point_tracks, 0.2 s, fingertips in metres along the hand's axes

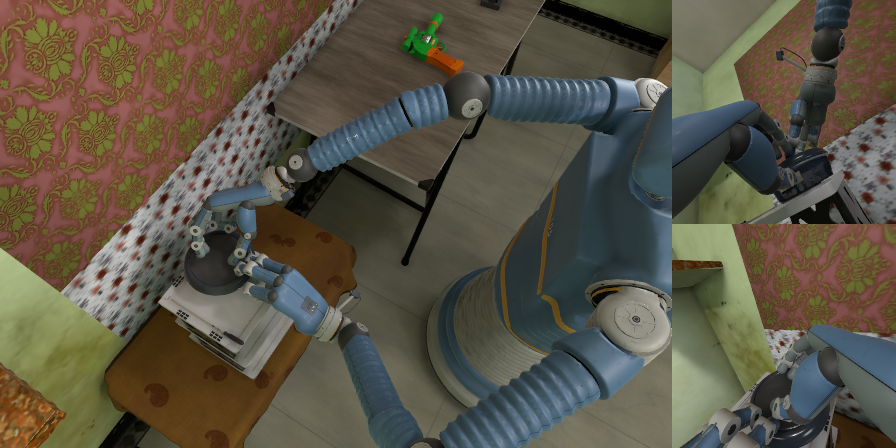R -302 72 1261, -29 91 29, -95 -30 1, 56, tips 26 34 198, 42 116 200, 11 116 199, -18 65 107. L -220 128 1268, -86 -22 45, 26 58 77, 34, tips 26 -45 199, 42 -105 200, 12 -105 200, -18 -64 106. Camera 1587, 1 -49 -87
0: (228.1, 208.1, 1.226)
1: (231.7, 255.6, 1.261)
2: (203.7, 246.6, 1.261)
3 thumb: (0.026, 0.034, 0.198)
4 index: (0.042, 0.116, 0.200)
5 middle: (0.011, 0.116, 0.199)
6 ring: (-0.018, 0.065, 0.107)
10: (288.0, 285.4, 1.214)
11: (253.9, 277.8, 1.289)
12: (245.6, 267.3, 1.247)
13 thumb: (0.026, -0.045, 0.199)
14 index: (0.042, -0.105, 0.200)
15 middle: (0.012, -0.105, 0.200)
16 ring: (-0.018, -0.064, 0.106)

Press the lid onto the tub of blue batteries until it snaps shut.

0: (228.9, 209.9, 1.229)
1: (233.3, 257.4, 1.264)
2: (203.6, 247.9, 1.265)
3 thumb: (0.022, 0.030, 0.198)
4 index: (0.042, 0.116, 0.199)
10: (287.8, 285.3, 1.214)
11: (253.6, 277.6, 1.289)
12: (245.5, 267.4, 1.248)
13 thumb: (0.027, -0.046, 0.198)
16 ring: (-0.018, -0.064, 0.105)
